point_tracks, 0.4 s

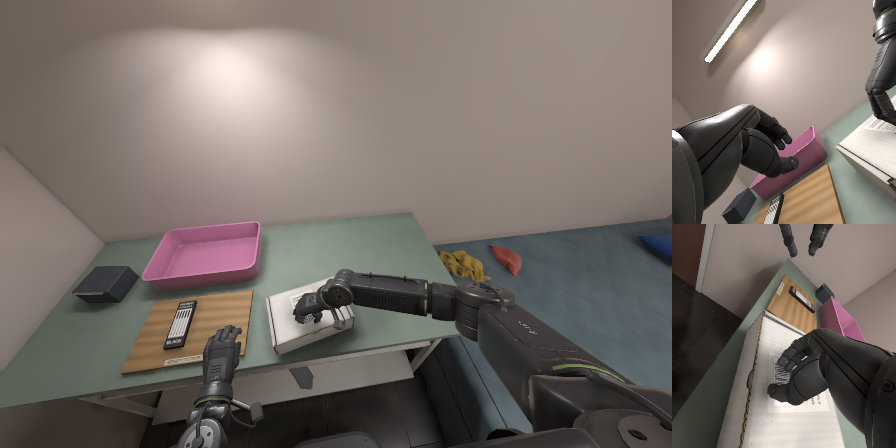R -81 290 674, -2 73 68, -100 -5 2, 27, tips 13 20 104, 17 59 105, 3 59 105, -11 59 102, -23 61 92. L -240 281 547, -13 5 99, 13 99 -3, 18, tips 12 -24 105, 18 -55 105, 4 -54 105, -10 -55 102, -24 -56 92. Base. Head -9 43. Camera 756, 0 -73 -68
0: (305.5, 299.3, 0.592)
1: (315.9, 319.6, 0.674)
2: (300.4, 318.7, 0.675)
3: (0.013, 0.020, 0.104)
4: (0.017, 0.059, 0.105)
5: (0.003, 0.059, 0.105)
6: (-0.011, 0.059, 0.102)
7: (-0.023, 0.061, 0.092)
10: (217.2, 367.2, 0.428)
11: (237.5, 345.9, 0.546)
12: (235.7, 330.3, 0.547)
13: (0.012, -0.024, 0.105)
14: (0.018, -0.055, 0.105)
15: (0.004, -0.054, 0.105)
16: (-0.010, -0.055, 0.102)
17: (-0.024, -0.056, 0.092)
base: (0.000, 0.000, 0.000)
head: (-0.151, 0.749)

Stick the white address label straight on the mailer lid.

0: (323.8, 283.3, 0.563)
1: (337.7, 307.7, 0.645)
2: (305.3, 302.8, 0.647)
3: (0.013, -0.006, 0.104)
4: (0.017, 0.084, 0.105)
5: (0.003, 0.085, 0.105)
6: (-0.011, 0.084, 0.102)
7: (-0.023, 0.084, 0.088)
10: (217.2, 366.9, 0.429)
11: (238.5, 355.0, 0.546)
12: (234.6, 321.0, 0.549)
13: (0.012, 0.000, 0.105)
14: (0.018, -0.079, 0.106)
15: (0.004, -0.079, 0.105)
16: (-0.010, -0.079, 0.102)
17: (-0.024, -0.080, 0.090)
